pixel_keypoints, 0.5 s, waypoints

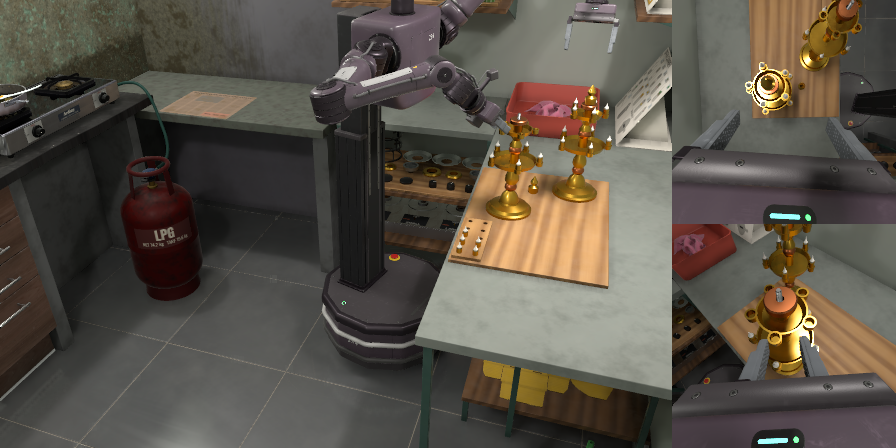R 459 -274 1745, 68 37 63, 48 43 -77, 38. L 744 -521 1838, -12 97 20, -90 -20 40, 110. Base. Camera 1763, -4 -86 -51

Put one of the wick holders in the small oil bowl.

R615373540642389527651402526 L757173500726233500773239500 B500500500
